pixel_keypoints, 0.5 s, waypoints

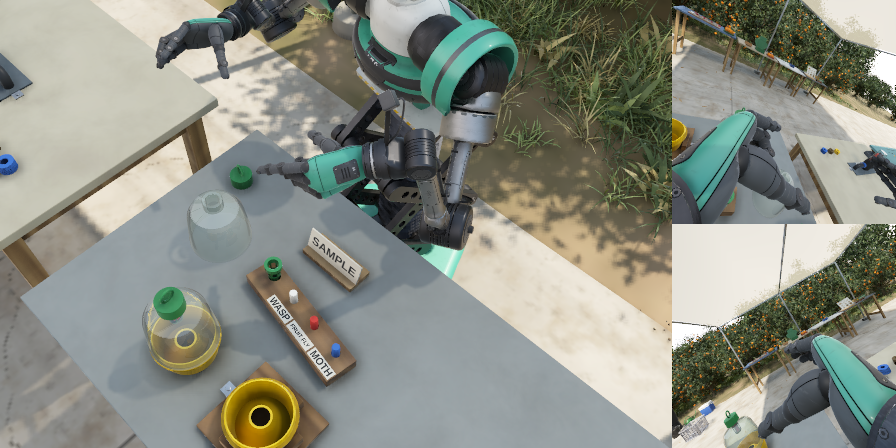R -269 -304 1206, -2 90 -44, -91 -20 -36, 96, tips 15 -12 123, 21 106 124, 4 106 125, -13 107 122, -28 104 102. L -79 -119 1054, -70 -29 65, 68 -56 48, 72, tips 15 12 123, 16 -105 124, 6 -44 74, -10 -40 66, -21 -39 60. Base. Camera 1153, 1 -57 -82

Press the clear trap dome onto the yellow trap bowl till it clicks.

R366191500388274500328248500 L423390579409374586379423599t500500500i500500500m500500500r500499500l501501501 B500500500
